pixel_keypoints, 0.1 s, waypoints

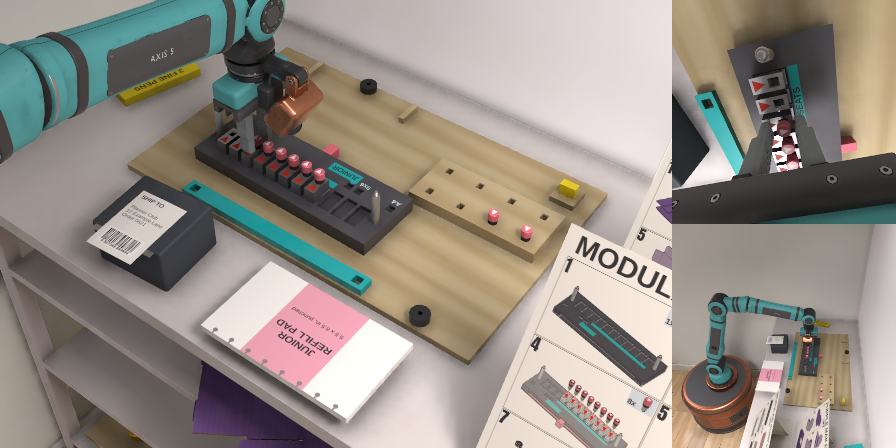R -116 -126 1431, 1 70 71, 62 -56 55, 27. Camera 1820, -1 -70 -71

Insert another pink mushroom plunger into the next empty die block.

R414263495408375496430351496
